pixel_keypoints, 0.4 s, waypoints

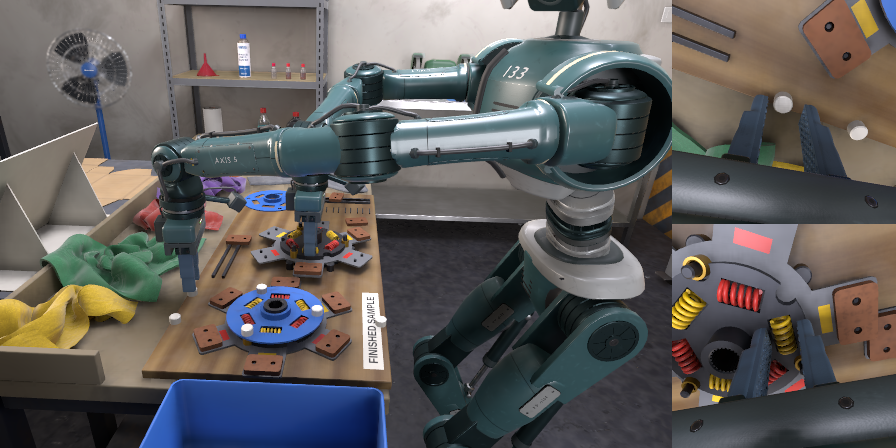R -49 42 898, -2 91 40, -6 40 -91, 24. L -247 93 789, -3 92 40, 12 40 -91, 29. Base. Camera 455, 2 -91 -40

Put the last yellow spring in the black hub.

R474435495475517493473530498 L348482499 B500500500
